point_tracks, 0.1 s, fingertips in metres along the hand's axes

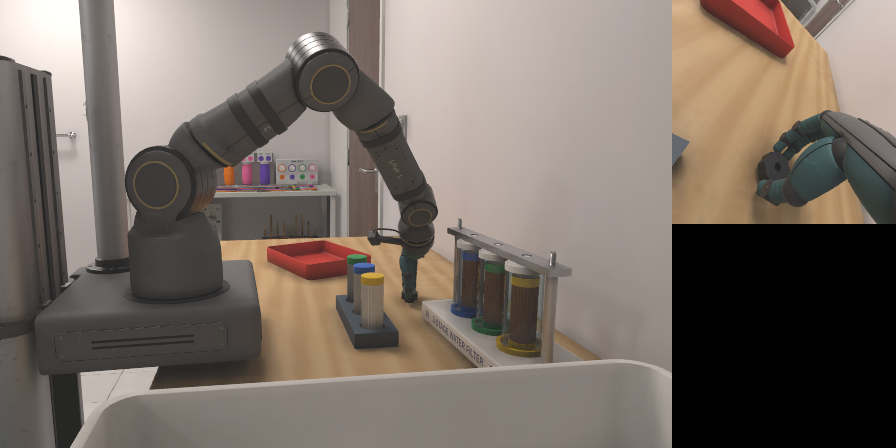R 145 134 1088, 0 99 16, 15 -16 98, 33, tips 13 15 104, 20 61 105, 5 62 105. Base. Camera 328, 0 -99 -16
0: (409.2, 230.9, 1.069)
1: (407.7, 294.0, 1.062)
2: (408.3, 286.6, 1.114)
3 thumb: (0.013, 0.015, 0.104)
4 index: (0.020, 0.061, 0.105)
5 middle: (0.005, 0.062, 0.105)
base: (0.000, 0.000, 0.000)

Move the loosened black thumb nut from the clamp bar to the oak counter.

0: (409.6, 212.5, 1.063)
1: (407.9, 276.9, 1.048)
2: (408.7, 268.3, 1.116)
3 thumb: (0.013, 0.007, 0.104)
4 index: (0.020, 0.071, 0.105)
5 middle: (0.005, 0.071, 0.105)
